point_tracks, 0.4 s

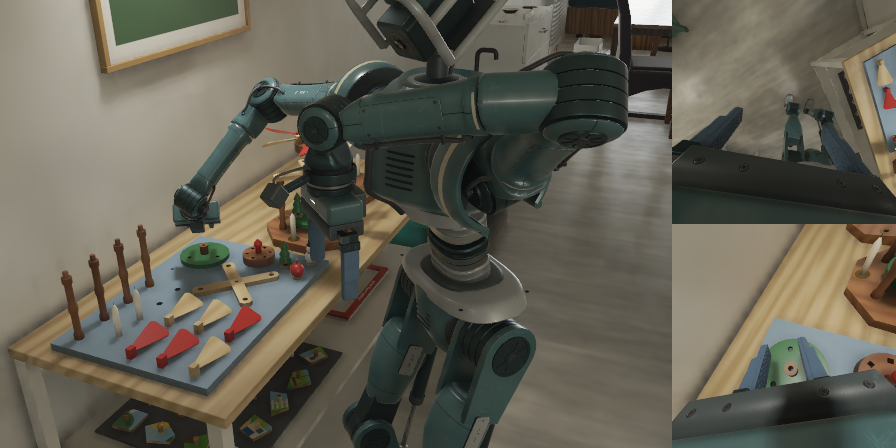R -350 1 1772, -7 27 96, 99 -8 9, 39. L -5 63 937, 2 91 42, -37 -39 84, 110. Base. Camera 1613, -3 -91 -42
0: (194.6, 209.9, 1.657)
1: (189.2, 224.1, 1.770)
2: (212.0, 222.3, 1.775)
10: (329.2, 187.9, 0.886)
11: (315.3, 249.1, 0.992)
12: (350.1, 291.1, 0.882)
base: (0.000, 0.000, 0.000)

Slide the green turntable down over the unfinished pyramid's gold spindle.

0: (197.0, 217.5, 1.664)
1: (191.8, 231.2, 1.777)
2: (214.5, 229.4, 1.782)
10: (328.8, 188.2, 0.886)
11: (315.0, 249.2, 0.992)
12: (349.7, 291.3, 0.882)
